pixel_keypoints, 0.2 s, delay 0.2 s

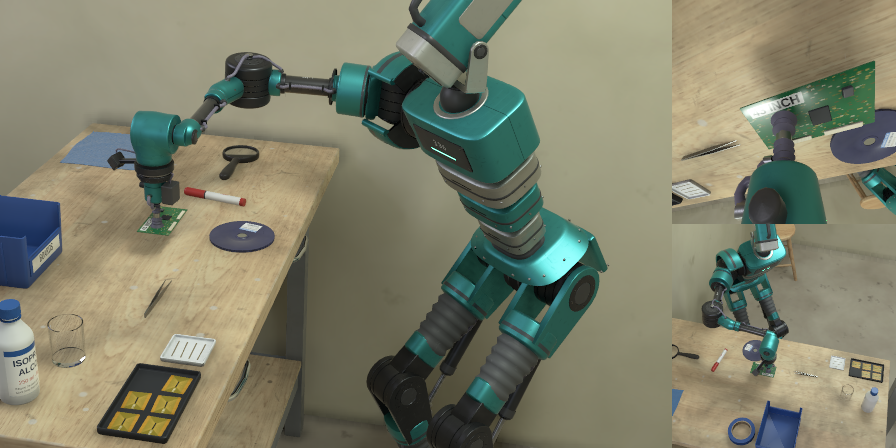R -327 3 1771, -4 89 45, 31 -41 86, 0. Camera 852, 4 -90 -44

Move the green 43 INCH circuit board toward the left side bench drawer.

R345440458344537459349529460
